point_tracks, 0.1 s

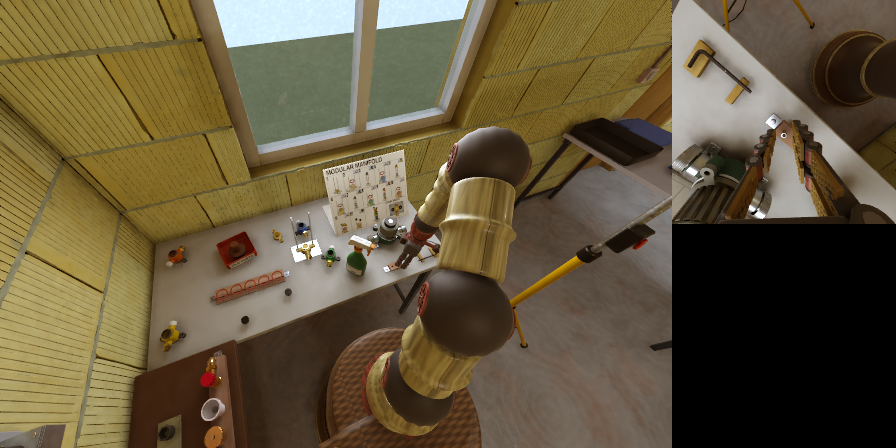R 273 150 1018, -7 58 81, -41 73 -55, 26. Base. Camera 942, 0 -61 -79
0: (410.9, 244.7, 0.921)
1: (402.9, 255.0, 1.031)
2: (399.9, 264.1, 1.005)
base: (0.000, 0.000, 0.000)

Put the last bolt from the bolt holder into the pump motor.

0: (409.8, 246.7, 0.932)
1: (402.0, 256.6, 1.042)
2: (399.1, 265.6, 1.017)
